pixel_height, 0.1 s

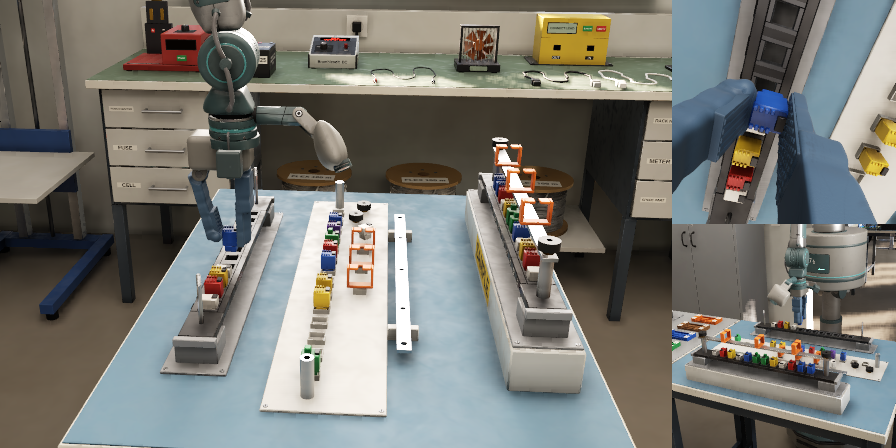R -135 420 989, 0 100 0, 100 0 -6, 21. Base. Camera 504, 0 38 93, 100 -1 0

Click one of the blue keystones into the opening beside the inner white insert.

R233241075500500501479 B500500500
